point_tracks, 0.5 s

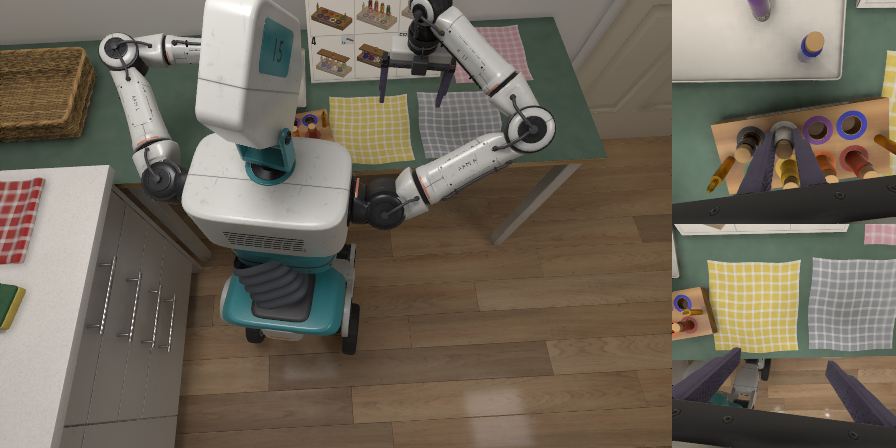R 185 -313 992, 2 40 92, 99 10 -6, 128. L -182 -301 1175, 2 40 91, 98 -17 5, 25. Base. Camera 1002, -2 -40 -92
0: (417.6, 60.2, 0.882)
1: (379.6, 95.2, 0.997)
2: (439.2, 100.0, 0.988)
10: (266.2, 92.6, 1.065)
11: (281.1, 119.9, 1.176)
12: (265.9, 122.4, 1.174)
base: (0.000, 0.000, 0.000)

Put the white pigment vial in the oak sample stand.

0: (417.7, 60.3, 0.883)
1: (379.6, 95.3, 0.997)
2: (439.2, 100.1, 0.988)
10: (266.6, 94.5, 1.072)
11: (283.8, 121.1, 1.183)
12: (263.9, 124.3, 1.180)
